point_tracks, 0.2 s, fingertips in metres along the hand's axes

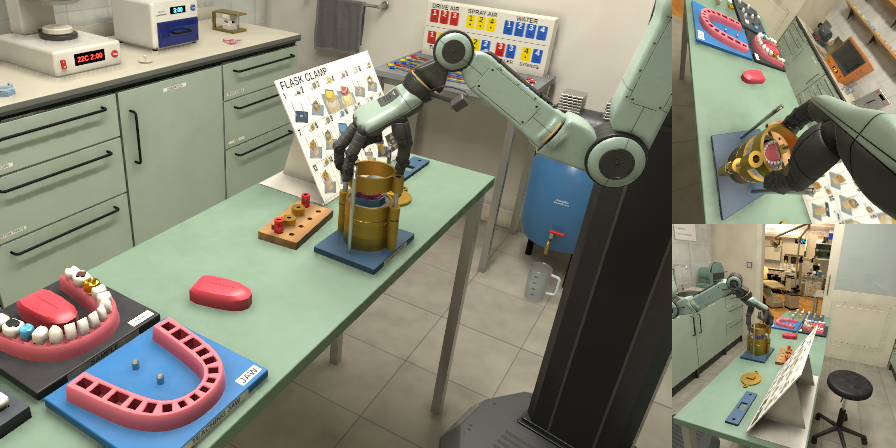R 75 -106 1175, -8 81 58, -98 4 -19, 86, tips 20 7 149, 31 113 152, 8 112 150, -13 51 68. Base. Camera 1489, 6 -88 -48
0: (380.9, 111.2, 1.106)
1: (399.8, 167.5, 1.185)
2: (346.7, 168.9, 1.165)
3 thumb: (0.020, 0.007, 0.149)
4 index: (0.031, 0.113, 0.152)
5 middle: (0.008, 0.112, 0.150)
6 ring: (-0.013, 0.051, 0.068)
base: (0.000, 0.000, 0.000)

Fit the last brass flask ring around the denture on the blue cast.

0: (381.1, 113.2, 1.107)
1: (396.3, 169.4, 1.185)
2: (350.7, 170.6, 1.168)
3 thumb: (0.019, 0.038, 0.146)
4 index: (0.030, 0.103, 0.153)
5 middle: (0.008, 0.092, 0.148)
